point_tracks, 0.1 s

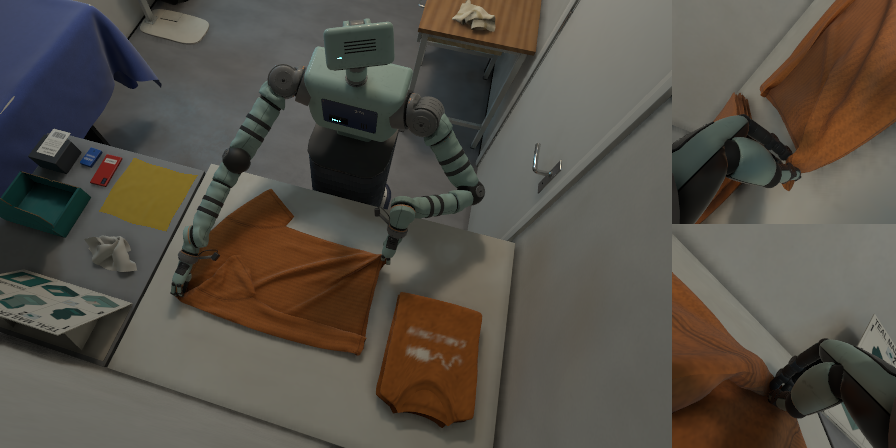R -519 232 1320, -20 77 61, -35 53 -77, 0, tips 13 34 103, 18 46 105, 3 46 105. L 168 113 1330, -1 42 91, 27 -87 41, 0, tips 12 -33 105, 17 -46 106, 2 -41 106. Base. Camera 1315, 1 -42 -91
0: (179.9, 266.7, 1.247)
1: (183.3, 289.5, 1.328)
2: (179.5, 293.5, 1.312)
3: (0.013, 0.034, 0.103)
4: (0.018, 0.046, 0.105)
5: (0.003, 0.046, 0.105)
10: (388.8, 242.9, 1.221)
11: (384.8, 253.5, 1.334)
12: (383.6, 258.8, 1.326)
13: (0.012, -0.033, 0.105)
14: (0.017, -0.046, 0.106)
15: (0.002, -0.041, 0.106)
base: (0.000, 0.000, 0.000)

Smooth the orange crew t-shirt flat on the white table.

0: (180.0, 266.8, 1.247)
1: (183.6, 289.4, 1.329)
2: (179.3, 293.7, 1.312)
3: (0.013, 0.032, 0.104)
5: (0.003, 0.045, 0.105)
10: (390.9, 241.8, 1.218)
11: (386.7, 252.4, 1.331)
12: (385.5, 257.8, 1.323)
13: (0.016, -0.063, 0.090)
14: (0.016, -0.027, 0.097)
15: (0.005, -0.030, 0.100)
